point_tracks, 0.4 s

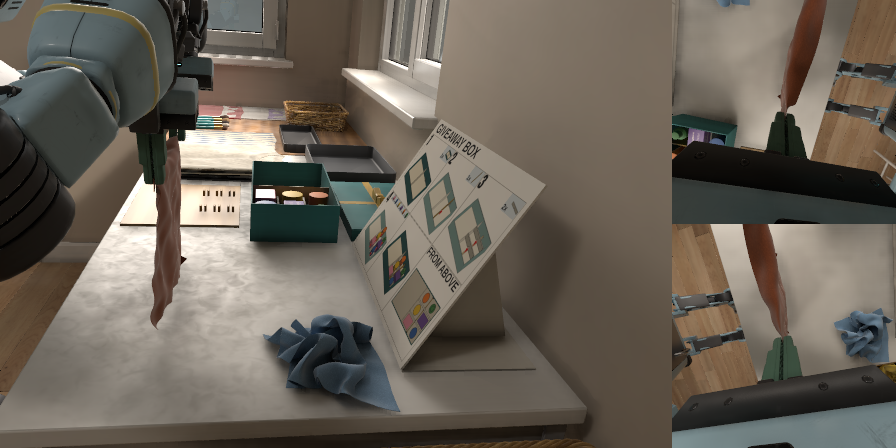R -231 -65 723, -11 82 57, 99 2 16, 2. L -260 -148 929, -4 99 11, -99 -2 -16, 2. Base. Camera 444, 7 -93 -35
0: (145.9, 81.7, 0.655)
1: (144.6, 171.6, 0.722)
2: (162.5, 172.2, 0.725)
10: (176.6, 57.2, 0.915)
11: (169.4, 132.1, 0.927)
12: (183.2, 132.7, 0.931)
base: (0.000, 0.000, 0.000)

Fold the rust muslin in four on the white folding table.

0: (130.8, 67.8, 0.646)
1: (130.2, 160.1, 0.712)
2: (149.1, 160.9, 0.716)
10: (166.7, 47.2, 0.909)
11: (158.8, 122.8, 0.920)
12: (173.7, 123.5, 0.924)
